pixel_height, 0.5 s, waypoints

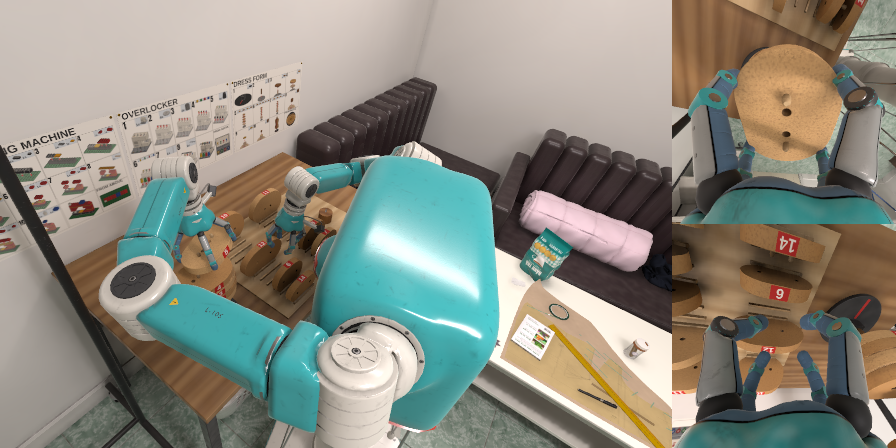R -55 742 756, -18 98 -5, -90 -19 -40, 50, tips 0 -31 123, 32 0 123, 0 32 123, -33 0 123. L -227 638 610, 17 98 4, 85 -17 51, 112, tips 0 66 123, 60 0 124, 0 -60 125, -66 0 123. Base. Camera 917, 9 65 76, 99 -13 0

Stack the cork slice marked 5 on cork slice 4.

R288253142502525478501t500499501i500500499m500500500r500500500 L199256262498534517485t500454497i445506489m494555489r569505484 B500500500
